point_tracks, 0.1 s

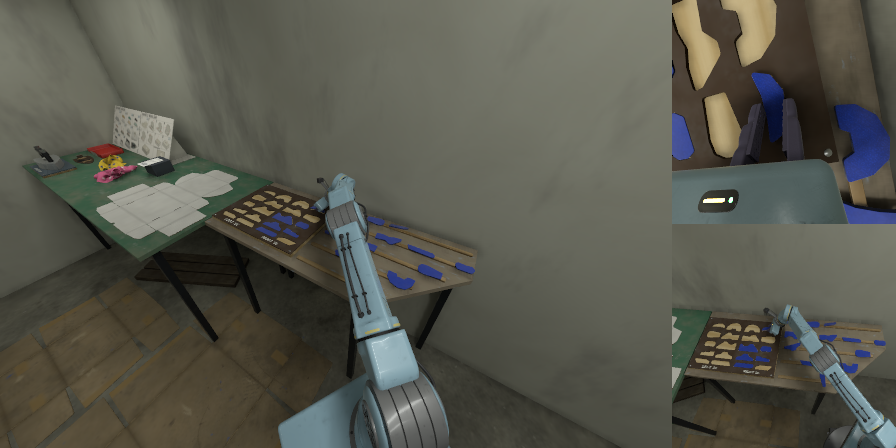R -68 -84 1053, -51 36 78, 59 -52 62, 22. Head -26 38. Camera 620, 0 -79 -62
0: (333.3, 193.3, 0.959)
1: (317.7, 207.3, 1.040)
2: (323.2, 203.1, 1.066)
head: (-0.455, 0.663)

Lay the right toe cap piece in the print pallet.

0: (333.0, 193.6, 0.960)
1: (317.8, 207.5, 1.042)
2: (323.1, 203.5, 1.066)
